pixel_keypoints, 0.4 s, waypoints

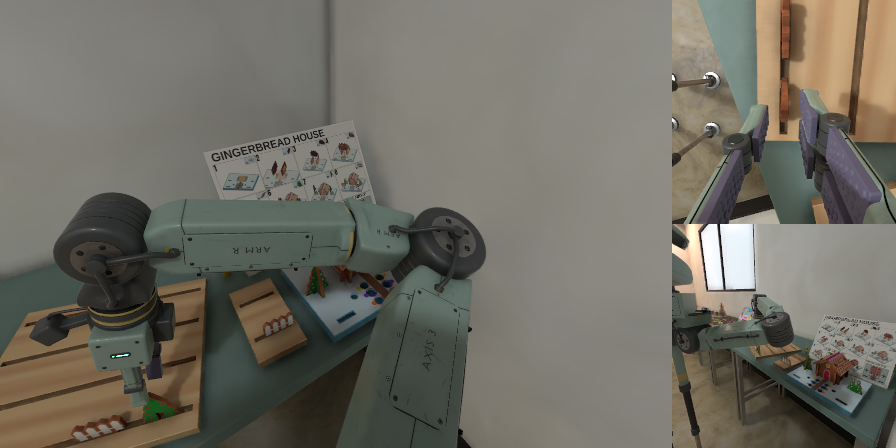R -268 218 425, -20 84 51, -31 -55 78, 25. Base. Camera 539, 0 -82 -57

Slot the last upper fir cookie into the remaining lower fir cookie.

R305672554313775549318729545 B500500500
